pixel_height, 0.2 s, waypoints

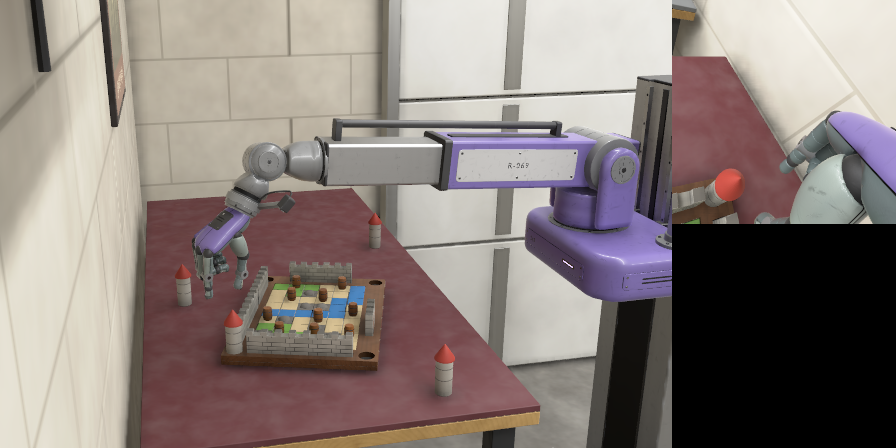R -199 539 1282, 3 100 4, -79 5 -61, 22, tips 15 19 122, 15 76 123, 7 36 87, -9 31 78, -18 32 70. Base. Camera 672, 0 32 95, 100 1 0

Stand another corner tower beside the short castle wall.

R202260145498507501499t500500500i500500500m500500500r500500499l501500501 B501500500
